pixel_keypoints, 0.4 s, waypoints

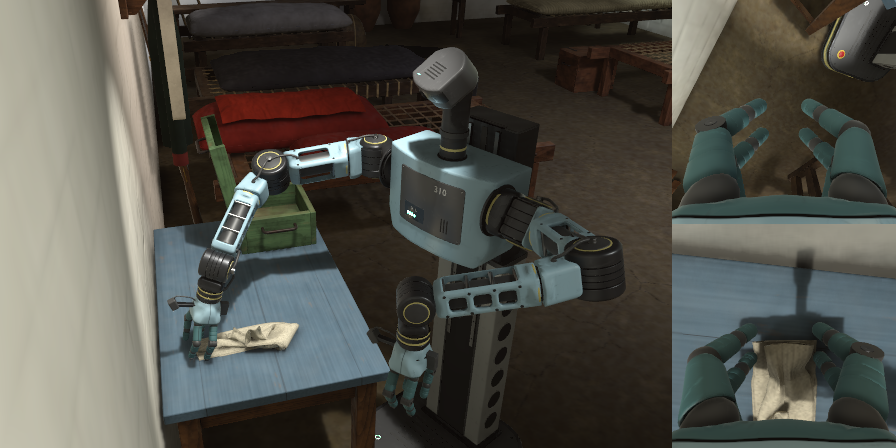R -337 292 1525, -29 89 35, -38 -44 81, 57, tips 18 -35 131, 19 37 131, -19 42 131, -19 -40 131. L 138 326 1191, 0 87 49, 55 -41 73, 35, tips 19 26 131, 19 -26 131, -19 -26 131, -19 26 131. Base. Camera 1013, 0 -88 -48

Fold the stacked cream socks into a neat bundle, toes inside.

R371617501364690504359668497t500508500i500492500m500498500r500506500 L575681500577743498565768502i500500500m500500500r500500500 B500500500
